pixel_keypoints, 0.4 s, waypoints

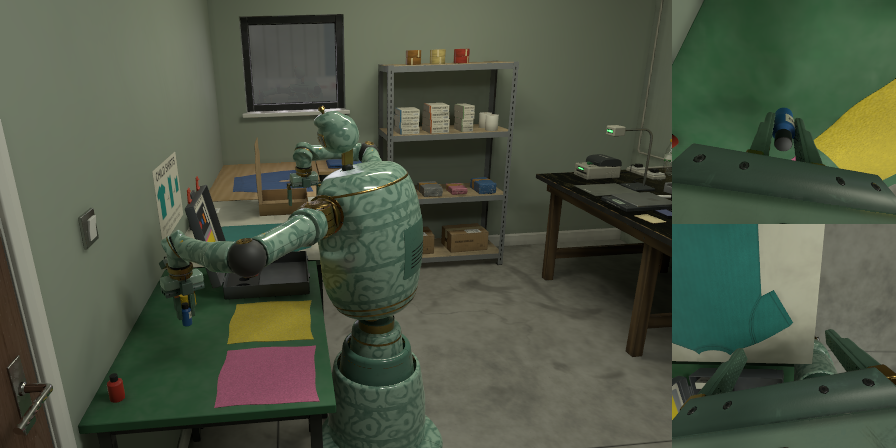R -133 -97 2158, -1 90 44, 95 -13 30, 110. L -435 259 1492, 1 95 33, 82 -20 54, 26. Base. Camera 803, -3 -95 -32

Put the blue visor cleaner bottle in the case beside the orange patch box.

R467424500 L363540545372591546360596549 B500500500
